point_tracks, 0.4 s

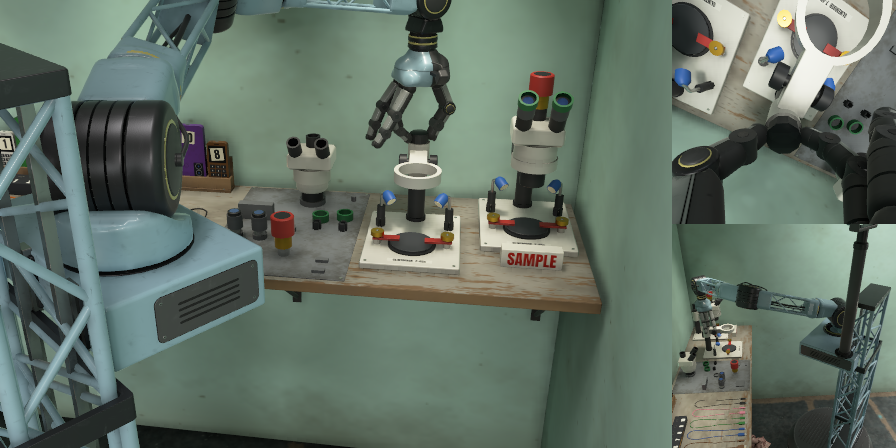R 176 -196 1591, 1 91 42, -96 13 -26, 32, tips 0 -29 176, 30 104 173, 0 26 178, -30 97 176. Base. Camera 717, -1 -90 -43
0: (420.4, 74.6, 1.541)
1: (429.4, 129.4, 1.598)
2: (406.7, 131.8, 1.584)
3: (0.000, -0.029, 0.176)
4: (0.030, 0.104, 0.173)
5: (0.000, 0.026, 0.178)
6: (-0.030, 0.097, 0.176)
base: (0.000, 0.000, 0.000)

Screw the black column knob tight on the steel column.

0: (420.2, 73.6, 1.541)
1: (426.5, 130.6, 1.585)
2: (409.7, 128.6, 1.598)
3: (0.000, -0.004, 0.166)
4: (0.030, 0.108, 0.170)
5: (0.000, -0.011, 0.161)
6: (-0.030, 0.095, 0.176)
base: (0.000, 0.000, 0.001)
